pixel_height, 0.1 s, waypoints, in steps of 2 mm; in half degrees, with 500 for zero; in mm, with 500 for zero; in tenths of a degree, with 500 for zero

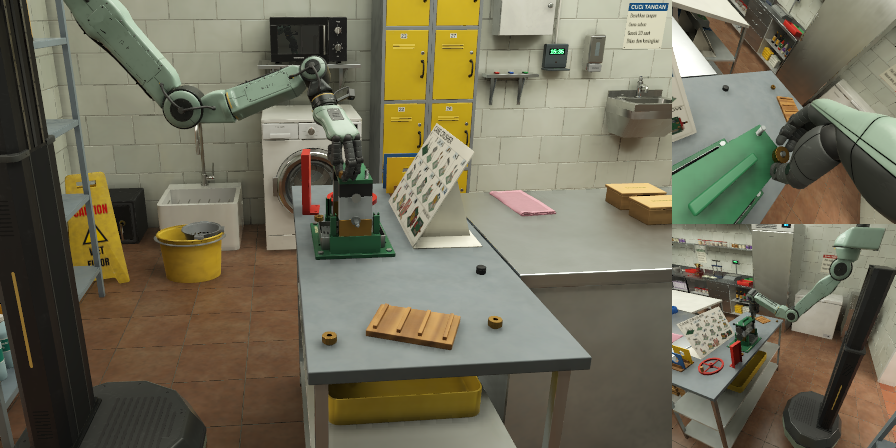R 20 381 1464, 0 100 0, 45 0 -90, 31, tips 19 31 149, 31 81 150, 8 81 150, -13 49 79. Base. Camera 1460, 0 33 94, 100 0 0

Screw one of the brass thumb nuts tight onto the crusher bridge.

R344170540500449499499t500500500i500500500m500500500r500500500
